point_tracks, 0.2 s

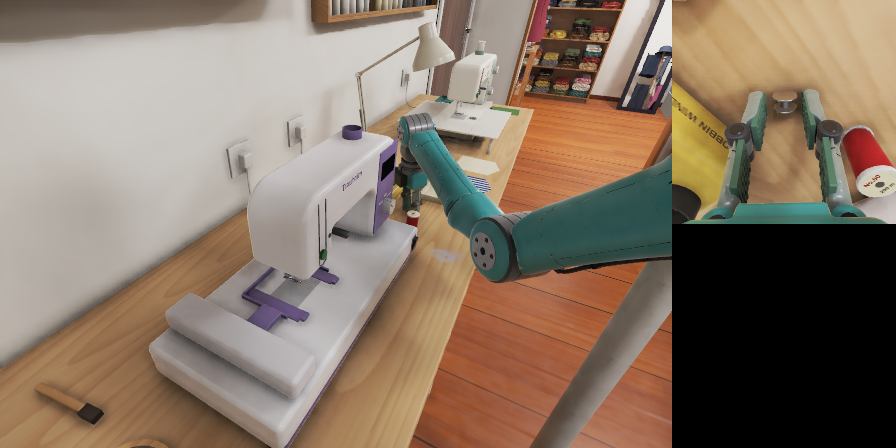R 210 -44 1004, 8 79 61, 40 54 -74, 30. Camera 538, 1 -83 -55
0: (412.0, 170.1, 0.930)
1: (404.8, 203.0, 1.023)
2: (414.6, 212.0, 0.986)

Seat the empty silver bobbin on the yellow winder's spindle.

0: (412.0, 170.4, 0.930)
1: (407.7, 206.0, 1.011)
2: (411.6, 209.6, 0.996)
